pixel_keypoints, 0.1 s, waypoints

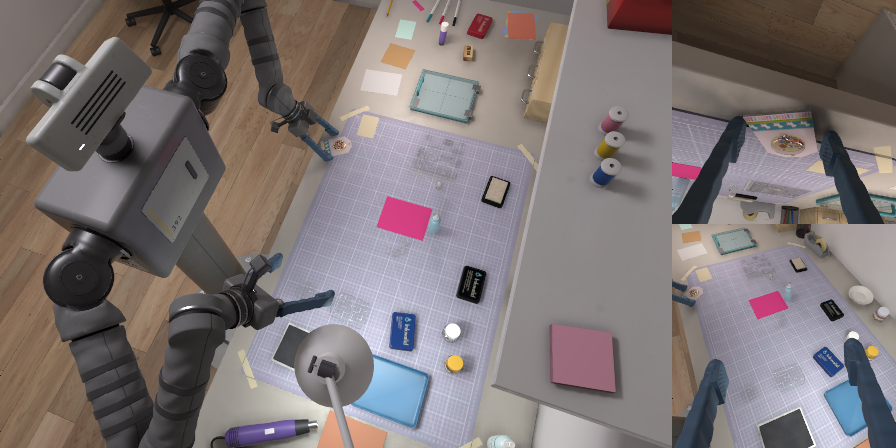R -68 108 923, 59 -18 79, 76 47 -45, 124. L -19 -253 1496, 61 43 66, 20 -89 41, 81. Camera 1262, -6 -42 -90

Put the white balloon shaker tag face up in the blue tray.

R421608500 L464342506492357504487392507
